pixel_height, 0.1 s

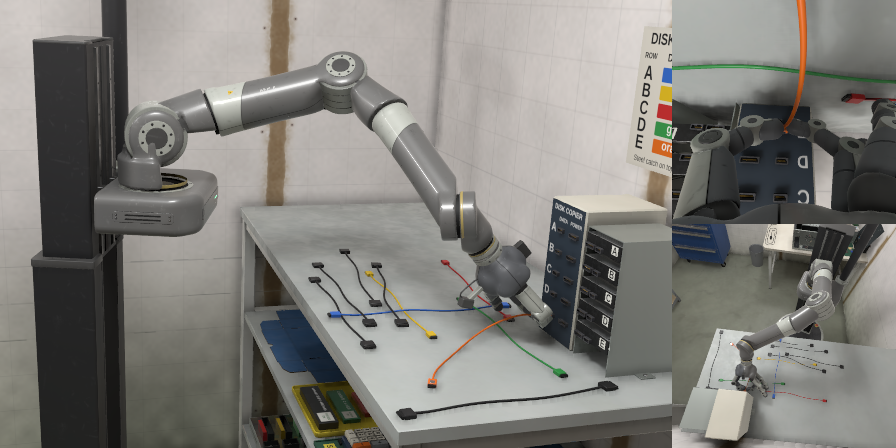R 414 572 1514, 64 75 19, -28 0 96, 2, tips 0 -13 154, 30 116 164, 0 13 160, -30 115 165. Base. Camera 613, 1 26 97, 100 -5 0

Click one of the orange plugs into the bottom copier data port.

R535314047500499500498t500504500i500493505m500488493r500493505 B500500501
